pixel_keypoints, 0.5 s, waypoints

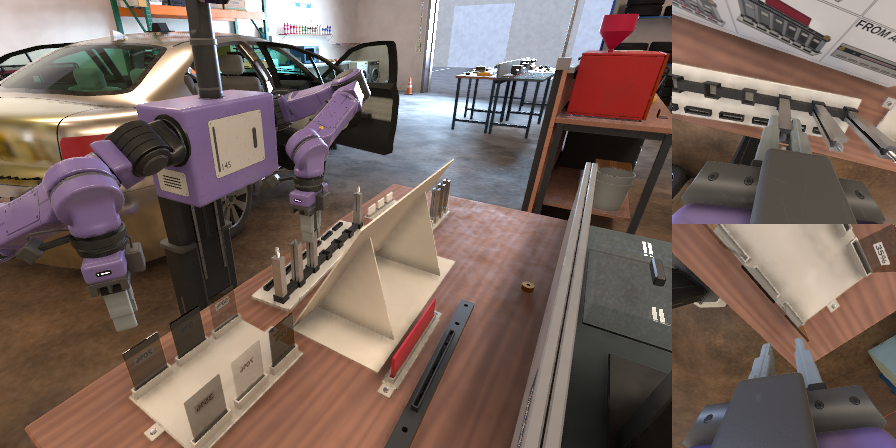R -336 144 584, 0 89 45, 43 41 -81, 30. L -60 26 890, 1 90 44, -46 40 -79, 17. Base. Camera 537, -1 -89 -45

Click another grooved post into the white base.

R268534500290617500289645500 L472443497468520488480505508 B500500500
